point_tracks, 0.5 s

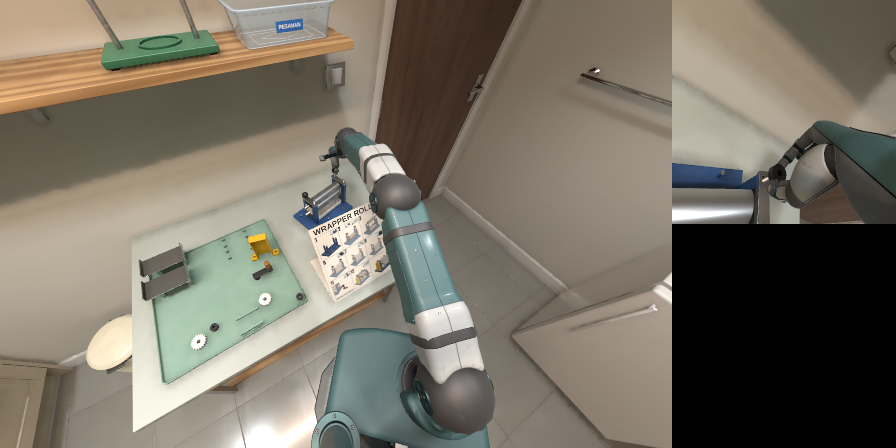R -5 -233 952, 0 60 80, -24 -78 58, 9, tips 14 31 124, 15 64 125, 7 45 62. Base. Camera 803, 0 -60 -80
0: (333.8, 143.3, 0.856)
1: (334.7, 170.5, 0.944)
2: (333.1, 166.1, 0.961)
3: (0.014, 0.031, 0.124)
4: (0.015, 0.064, 0.125)
5: (0.007, 0.045, 0.062)
base: (0.000, 0.000, 0.000)

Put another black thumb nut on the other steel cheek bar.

0: (333.5, 146.1, 0.865)
1: (334.2, 172.0, 0.955)
2: (333.1, 169.0, 0.967)
3: (0.015, 0.038, 0.123)
4: (0.016, 0.056, 0.123)
